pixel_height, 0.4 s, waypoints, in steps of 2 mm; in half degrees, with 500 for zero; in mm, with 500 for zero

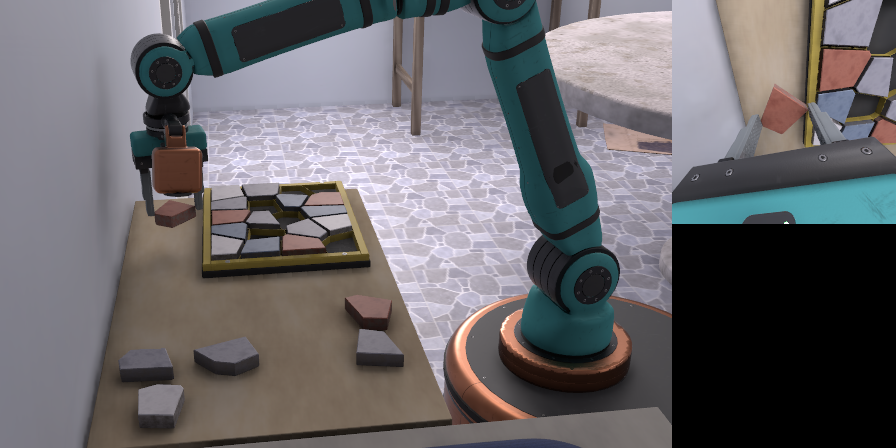R -261 544 1283, 0 100 0, 95 0 31, 65. Camera 1423, 0 41 91, 100 1 0

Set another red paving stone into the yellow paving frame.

R198202440500595500496
